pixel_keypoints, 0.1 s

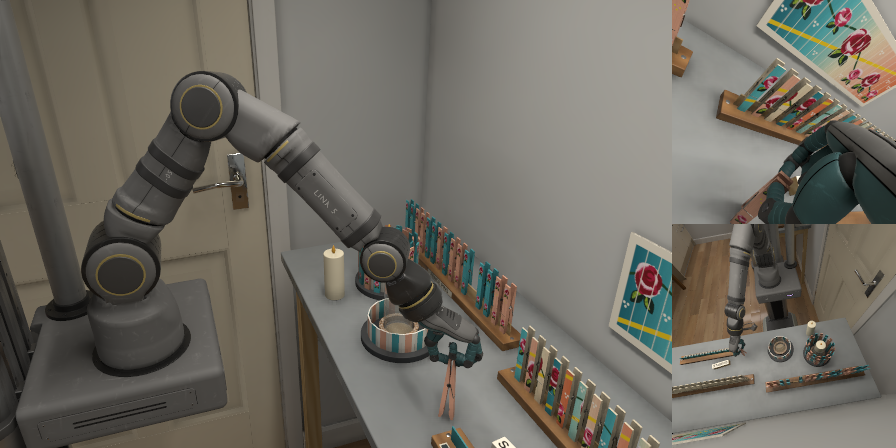R 179 218 811, 2 90 43, 96 11 -28, 2, tips 16 27 90, 16 47 91, 5 37 55. Base. Camera 634, -2 -90 -43

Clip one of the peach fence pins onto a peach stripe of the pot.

R621609498610707497622709499t501513493i503488492m500501498 B500500500
